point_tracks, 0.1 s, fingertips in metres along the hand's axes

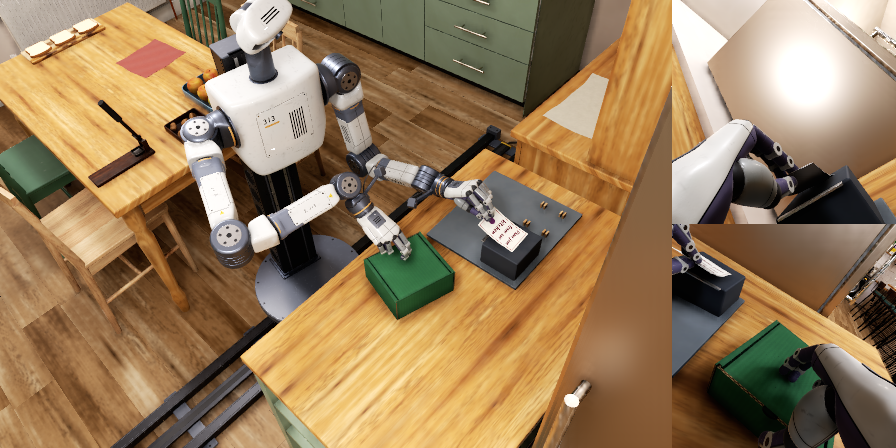R 158 61 1527, 30 63 72, 62 44 -64, 69, tips 15 4 124, 24 90 125, 6 88 125, -10 41 66, -22 39 59. L 406 -21 1519, 68 71 -16, -20 40 90, 0, tips 15 -40 124, 24 -50 126, 6 -52 125, -10 -40 64, -21 -39 58. Base. Camera 1288, -12 -66 -74
0: (382.7, 217.5, 1.440)
1: (382.1, 238.0, 1.555)
2: (404.9, 253.6, 1.498)
3 thumb: (0.015, 0.004, 0.124)
4 index: (0.024, 0.090, 0.125)
5 middle: (0.006, 0.088, 0.125)
6 ring: (-0.010, 0.041, 0.066)
7 little: (-0.022, 0.039, 0.059)
10: (454.2, 183.8, 1.538)
11: (484.6, 216.6, 1.528)
12: (487.9, 213.6, 1.510)
13 thumb: (0.015, -0.040, 0.124)
14 index: (0.024, -0.050, 0.126)
15 middle: (0.006, -0.052, 0.125)
16 ring: (-0.010, -0.040, 0.064)
17 little: (-0.021, -0.039, 0.058)
base: (0.000, 0.000, 0.000)

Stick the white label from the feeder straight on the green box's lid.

0: (383.2, 218.6, 1.443)
1: (382.2, 238.6, 1.559)
2: (404.8, 254.3, 1.502)
5 middle: (0.006, 0.086, 0.125)
6 ring: (-0.010, 0.041, 0.065)
7 little: (-0.021, 0.039, 0.059)
10: (454.8, 175.1, 1.514)
11: (485.7, 208.4, 1.503)
12: (489.0, 205.2, 1.485)
13 thumb: (0.016, -0.050, 0.121)
14 index: (0.022, -0.045, 0.124)
15 middle: (0.006, -0.048, 0.123)
16 ring: (-0.010, -0.040, 0.061)
17 little: (-0.020, -0.039, 0.056)
